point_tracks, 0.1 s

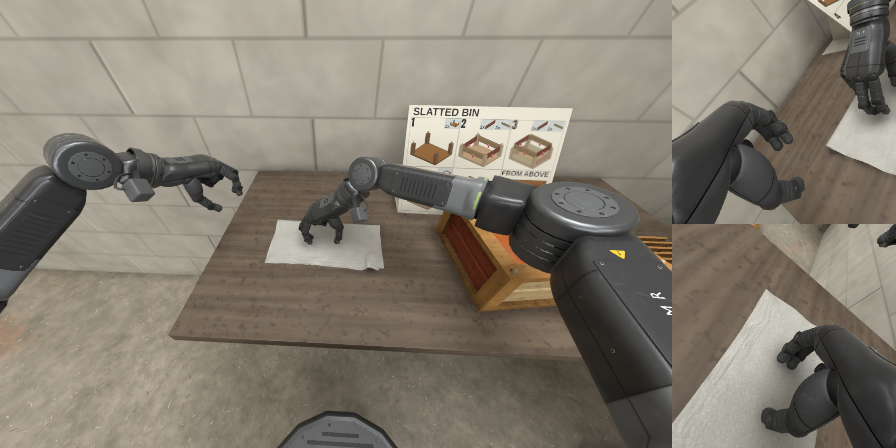R -34 40 595, 1 71 70, -100 -6 7, 55, tips 15 12 124, 24 82 125, 7 82 125, -10 40 66, -21 39 60. L -250 -60 512, 19 51 84, -61 73 -31, 40, tips 15 -19 124, 24 -74 125, 7 -74 125, -10 -41 66, -21 -39 59. Base. Head 3 35. Camera 468, -1 -71 -70
0: (319.9, 203.0, 0.511)
1: (336.4, 238.9, 0.593)
2: (308.3, 237.1, 0.598)
3: (0.015, 0.012, 0.124)
4: (0.024, 0.082, 0.125)
5: (0.007, 0.082, 0.125)
6: (-0.010, 0.040, 0.066)
7: (-0.021, 0.039, 0.060)
10: (186.1, 156.8, 0.412)
11: (215.3, 206.0, 0.503)
12: (235.3, 187.8, 0.521)
13: (0.015, -0.019, 0.124)
14: (0.024, -0.074, 0.125)
15: (0.007, -0.074, 0.125)
16: (-0.010, -0.041, 0.066)
17: (-0.021, -0.039, 0.059)
base: (0.000, 0.000, 0.000)
head: (0.050, 0.618)

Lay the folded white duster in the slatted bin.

0: (320.0, 203.9, 0.513)
1: (336.4, 239.6, 0.595)
2: (308.5, 237.8, 0.600)
10: (186.2, 156.8, 0.412)
11: (215.3, 206.1, 0.503)
12: (235.4, 187.8, 0.521)
16: (-0.010, -0.040, 0.066)
head: (0.052, 0.617)
